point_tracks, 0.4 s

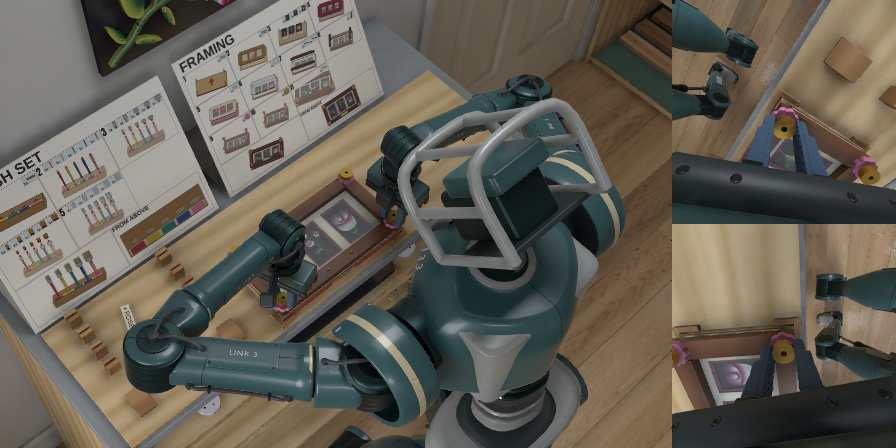R 109 -16 1836, -3 55 84, 77 54 -33, 23. L -93 130 1730, -3 56 83, -88 -40 24, 23. Base. Camera 1588, 3 -55 -83
0: (397.7, 177.3, 1.736)
1: (383.5, 208.3, 1.843)
2: (401.5, 220.6, 1.829)
10: (281.7, 260.8, 1.630)
11: (272.3, 290.9, 1.735)
12: (293.2, 301.0, 1.725)
base: (0.000, 0.000, 0.000)

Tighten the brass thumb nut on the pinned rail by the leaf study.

0: (397.4, 177.2, 1.735)
1: (380.0, 206.2, 1.845)
2: (404.4, 222.7, 1.826)
10: (281.7, 260.8, 1.630)
11: (268.7, 289.1, 1.737)
12: (296.9, 302.8, 1.723)
